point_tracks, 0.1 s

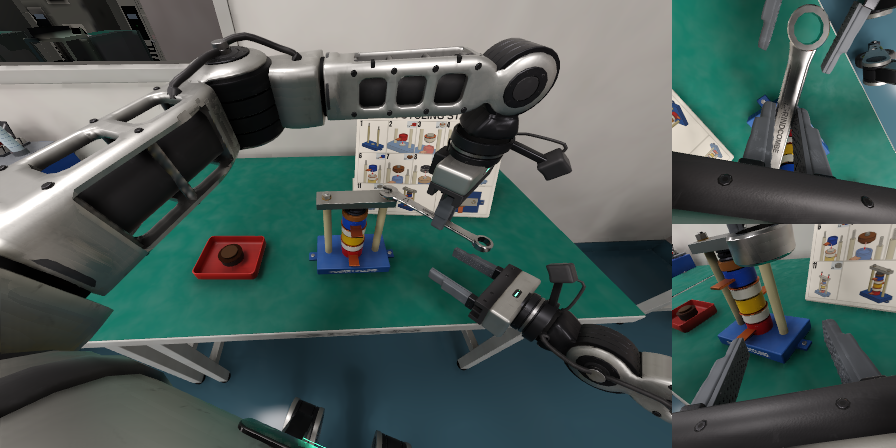R 214 77 426, -60 -44 66, 79 -44 43, 68. L 185 -11 388, 1 69 73, -71 52 -48, 17. Base. Head 17 46. Camera 490, 0 -70 -72
0: (519.9, 307.5, 0.347)
1: (433.4, 276.2, 0.408)
2: (460.3, 252.3, 0.445)
10: (471.9, 153.8, 0.301)
11: (436.6, 222.3, 0.379)
12: (446.8, 211.7, 0.397)
base: (0.000, 0.000, 0.000)
head: (0.305, 0.801)

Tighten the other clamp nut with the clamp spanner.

0: (519.9, 307.7, 0.346)
1: (433.2, 276.3, 0.407)
2: (460.2, 252.3, 0.444)
10: (463.2, 160.0, 0.290)
11: (429.5, 226.4, 0.372)
12: (437.1, 221.5, 0.380)
head: (0.303, 0.798)
